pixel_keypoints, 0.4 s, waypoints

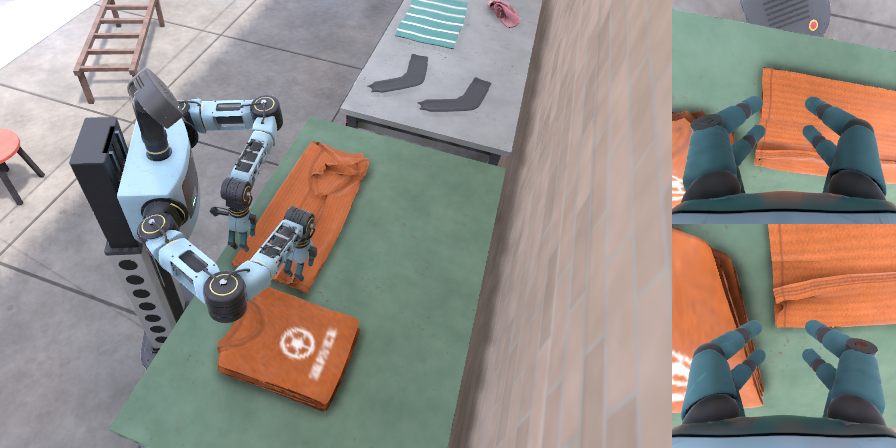R -107 132 1527, -3 63 77, 42 -69 59, 44, tips 19 -31 131, 19 30 131, -19 30 131, -19 -30 131. L -289 48 1587, -4 64 76, 20 -74 64, 43, tips 18 30 131, 19 -30 131, -19 -30 131, -19 30 131. Base. Camera 1366, 4 -64 -76

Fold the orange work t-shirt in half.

R462526504459572504466552502t501500500i500500500m500500500r500500500 L398494490409518492397544489t500500500i500499500m500499501r500501501 B500500500
